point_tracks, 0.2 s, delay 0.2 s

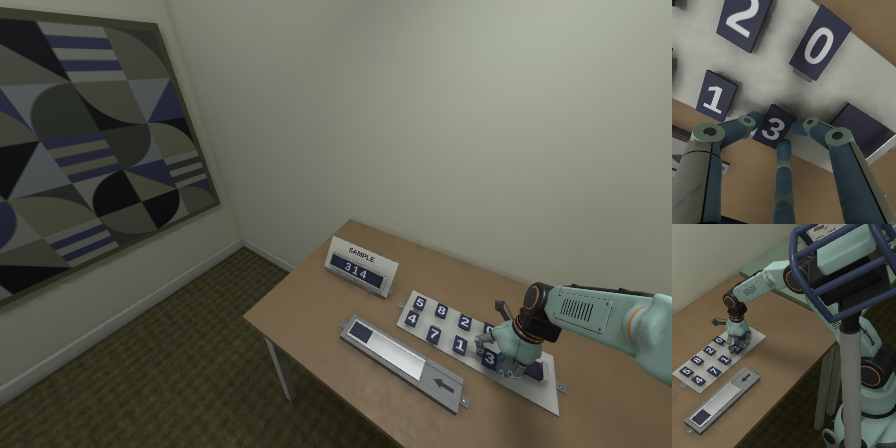R 426 362 595, -2 80 60, 83 35 -44, 31, tips 0 -36 148, 15 9 147, -15 9 147. Base. Camera 676, 0 -81 -59
0: (518.7, 337.2, 0.522)
1: (484.6, 353.6, 0.606)
2: (506.6, 365.5, 0.583)
3: (0.000, -0.036, 0.148)
4: (0.015, 0.009, 0.147)
5: (-0.015, 0.009, 0.147)
base: (0.000, 0.000, 0.000)

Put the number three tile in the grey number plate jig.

0: (505.3, 340.8, 0.484)
1: (474.1, 359.7, 0.564)
2: (490.3, 368.8, 0.548)
3: (0.000, -0.031, 0.147)
4: (0.015, 0.006, 0.147)
5: (-0.015, 0.006, 0.147)
